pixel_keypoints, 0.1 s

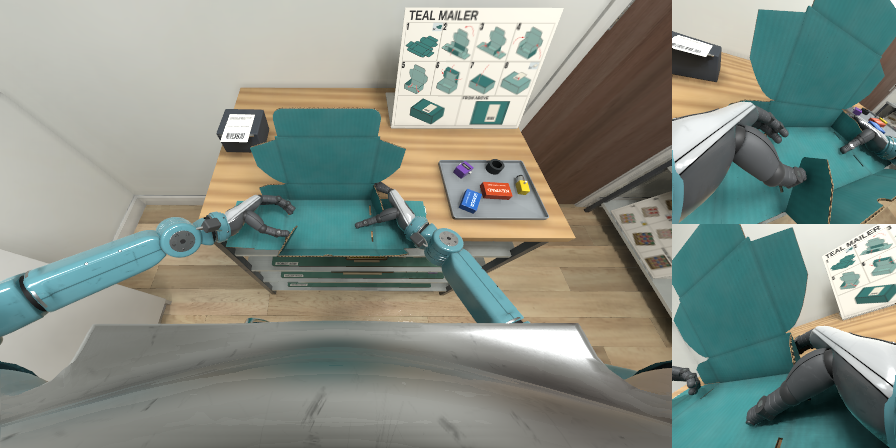R 69 -51 627, -93 0 38, 9 -97 24, 96, tips 23 -11 124, 21 97 126, 4 106 125. L -120 -8 576, 87 32 38, -6 83 -56, 55, tips 15 -13 125, 21 -83 125, 4 -83 125. Base. Head 0 62. Camera 549, 0 -47 -88

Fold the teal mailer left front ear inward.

R570474513522505517525447508t472489492i500502500m500500500 L380461507430502506434465520t501501500m500500500 B500500500
